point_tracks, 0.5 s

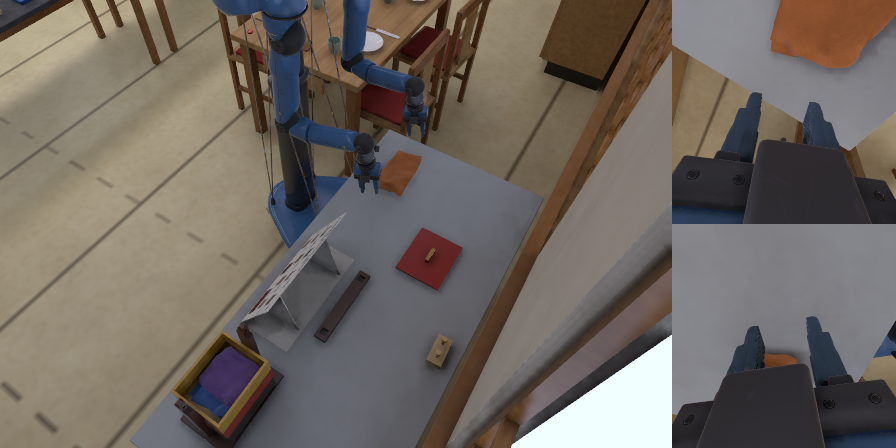R 129 -133 1844, 14 65 75, -96 -9 27, 44. L 336 -383 2021, 15 64 75, -96 -9 27, 44. Base. Camera 1531, 0 -58 -82
0: (365.8, 164.9, 1.755)
1: (377.0, 188.7, 1.836)
2: (360.7, 187.5, 1.853)
10: (414.5, 108.0, 1.930)
11: (407.6, 131.2, 2.029)
12: (422.9, 131.9, 2.012)
base: (0.000, 0.000, 0.000)

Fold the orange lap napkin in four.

0: (376.2, 164.3, 1.771)
1: (385.1, 188.3, 1.855)
2: (369.0, 185.6, 1.872)
10: (417.3, 115.3, 1.928)
11: (408.4, 137.1, 2.029)
12: (423.9, 139.0, 2.014)
